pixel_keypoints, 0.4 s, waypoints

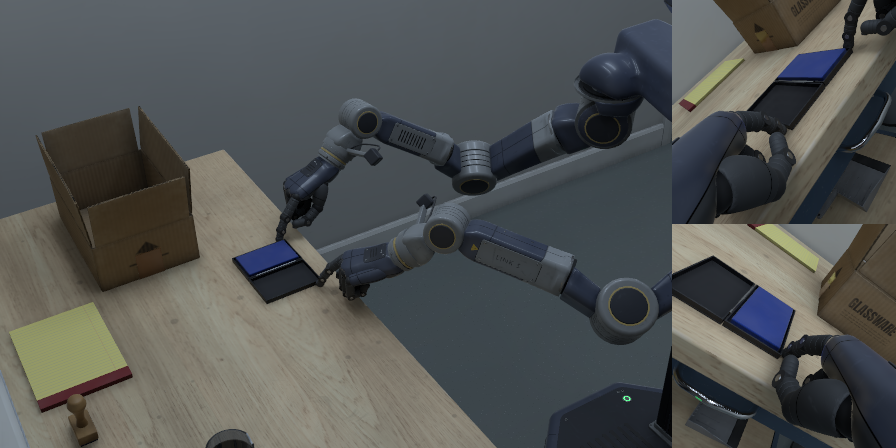R -59 10 1856, -6 91 42, -87 16 -47, 0, tips 33 78 94, 28 109 122, 5 40 64, -10 38 59, -22 37 54. L 32 124 1694, -18 72 67, 98 19 6, 0, tips 32 -78 95, 28 -108 122, 6 -41 64, -10 -38 59, -22 -37 55. Camera 1979, -5 -81 -58

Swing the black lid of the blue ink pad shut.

R472420500473505500464508500t500500500i500500500m500500500r500499500l500500500 L529513495520587495509584495t500500500i501497499m500500500r500500500l500500501
